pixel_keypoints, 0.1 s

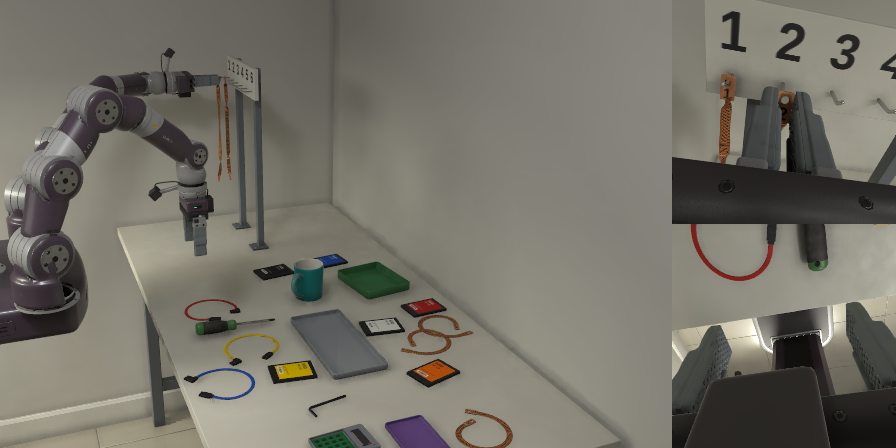R -341 46 1897, -1 94 34, 39 32 -86, 94. L -376 -445 2419, 93 -12 36, 38 33 -87, 12. Base. Camera 923, 1 -94 -34

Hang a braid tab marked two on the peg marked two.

R357457500 L342285501381282503379281498 B500500500
